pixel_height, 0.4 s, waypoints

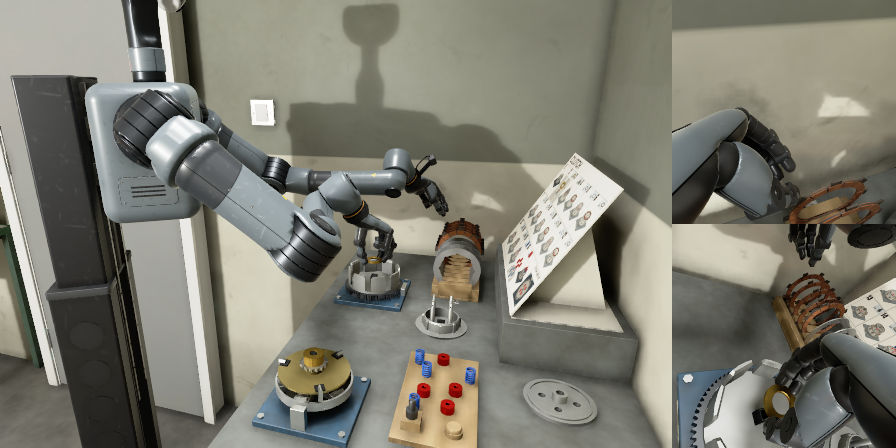R 90 423 1062, 0 100 1, 89 0 46, 34, tips 17 22 123, 26 73 125, 6 73 124, -13 42 57. L 312 357 1269, 54 82 -16, -29 1 -96, 12, tips 16 -33 123, 25 -61 124, 6 -61 125, -13 -40 67. Base. Camera 524, 0 30 95, 100 1 0

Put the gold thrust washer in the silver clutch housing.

R373261089500500500485t501513497i499494499m500495499r500499500 L441209167500500500501t500500500i500500500m500500500r500500500 B500500500
